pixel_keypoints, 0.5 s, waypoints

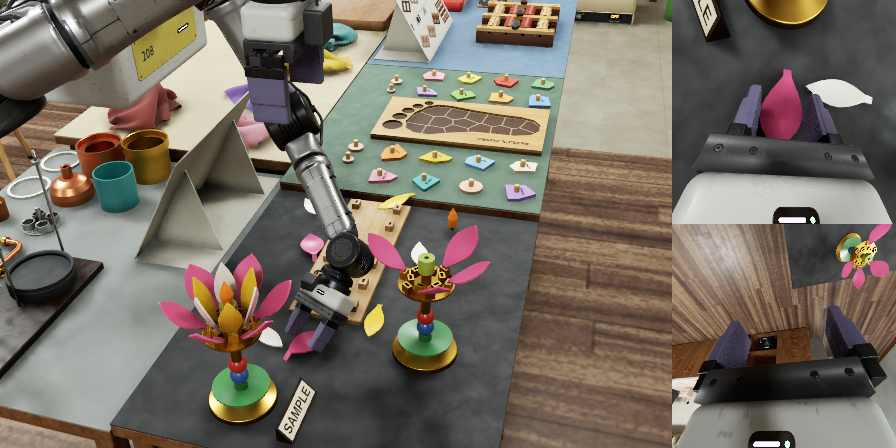R -49 -143 809, 5 83 55, 31 -54 78, 94. L -57 210 1411, -49 87 -7, -72 -36 60, 52. Base. Camera 975, -5 -83 -55

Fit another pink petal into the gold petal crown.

L521445466488527483519545500 B500500500
